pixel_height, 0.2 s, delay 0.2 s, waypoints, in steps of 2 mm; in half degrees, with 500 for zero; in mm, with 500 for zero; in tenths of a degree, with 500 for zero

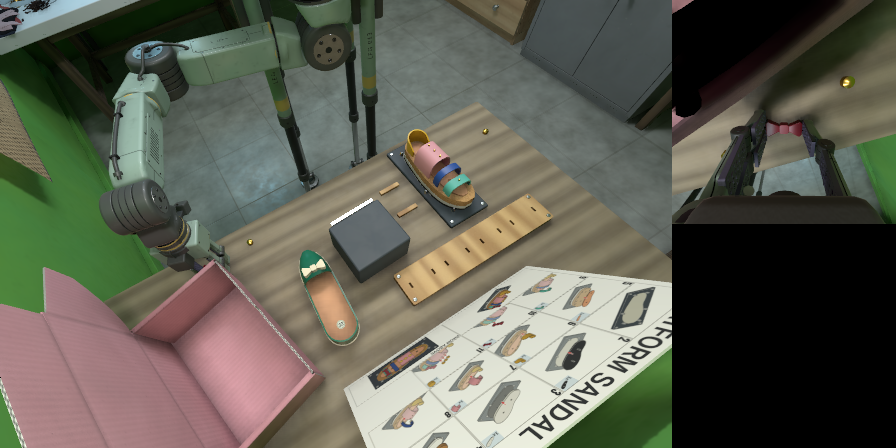R -335 621 248, 0 100 0, -98 0 -18, 45. Base. Camera 1441, -9 88 47, 99 11 0

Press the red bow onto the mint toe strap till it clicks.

R210266409500500500488 B500500500
